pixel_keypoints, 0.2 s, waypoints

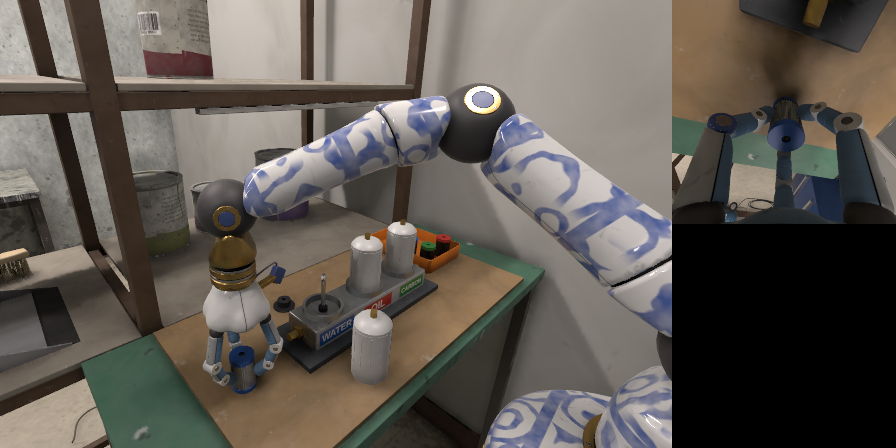R -142 214 540, -3 93 38, 49 34 -80, 29, tips 0 -20 146, 21 13 146, -19 11 146. Base. Camera 460, 3 -92 -38

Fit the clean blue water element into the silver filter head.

R402590493404682483410705503t500510496i488493495m512492494 B500500500
